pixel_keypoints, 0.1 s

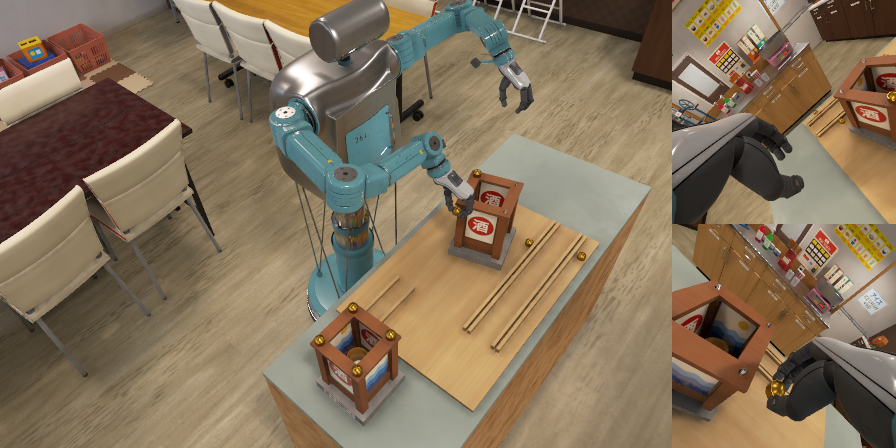R 345 -39 1439, 10 68 72, 77 41 -49, 17, tips 14 27 124, 24 60 125, 7 58 125. L 548 -368 1579, 9 69 72, -72 -45 52, 35, tips 15 -22 124, 24 -72 125, 6 -71 125. Base. Camera 2101, -10 -68 -73

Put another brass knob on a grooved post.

R629407500622453498629458503t502521494i498489496m499491496 L680270500667319499681326502t500501500i500500500m500500500 B500500500
